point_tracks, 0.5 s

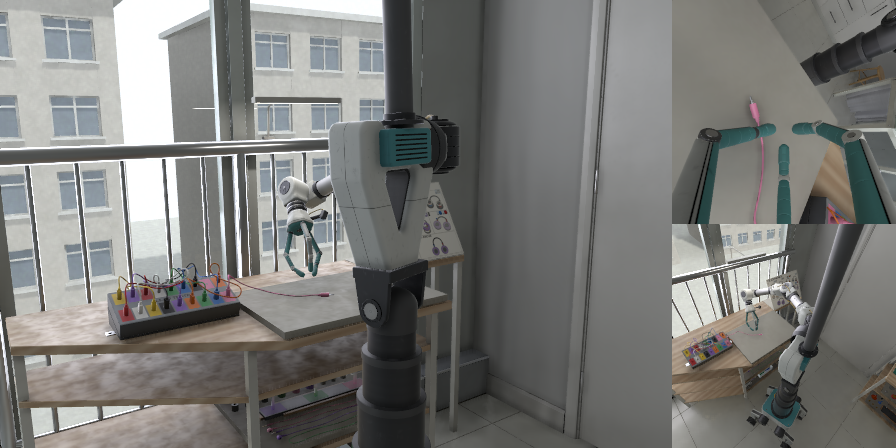R -79 138 1644, 20 84 -51, -69 -25 -68, 26, tips 0 -19 200, 17 10 200, -16 9 200. Base. Camera 533, -1 -98 -18
0: (300.9, 235.4, 1.705)
1: (313.4, 271.8, 1.659)
2: (302.1, 268.8, 1.628)
3: (0.000, -0.019, 0.200)
4: (0.017, 0.010, 0.200)
5: (-0.016, 0.009, 0.200)
base: (0.000, 0.000, 0.000)

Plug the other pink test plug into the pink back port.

0: (292.8, 237.4, 1.685)
1: (313.8, 272.3, 1.663)
2: (307.5, 270.5, 1.622)
3: (0.000, -0.020, 0.200)
5: (-0.017, 0.009, 0.200)
